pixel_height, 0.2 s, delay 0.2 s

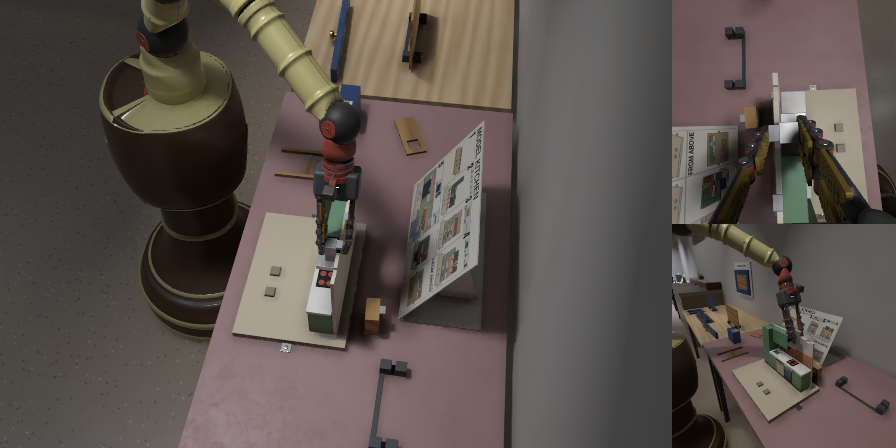R -33 1262 917, -6 93 -35, -99 0 17, 36. Base. Camera 1511, -2 79 61, 100 2 0

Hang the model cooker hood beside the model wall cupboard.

R334245238500500500492 B500500500
